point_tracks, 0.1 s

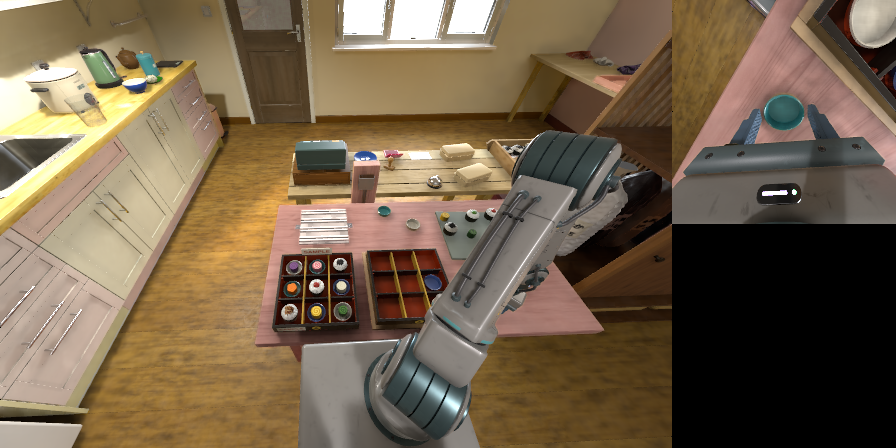R 479 258 765, 0 66 75, -72 -52 46, 67. Base. Camera 1569, 0 -66 -75
0: (503.2, 285.6, 0.675)
1: (497.5, 312.2, 0.745)
2: (470.2, 294.1, 0.785)
base: (0.000, 0.000, 0.000)

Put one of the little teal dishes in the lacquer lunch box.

0: (503.2, 285.6, 0.675)
1: (497.0, 311.9, 0.746)
2: (470.7, 294.4, 0.784)
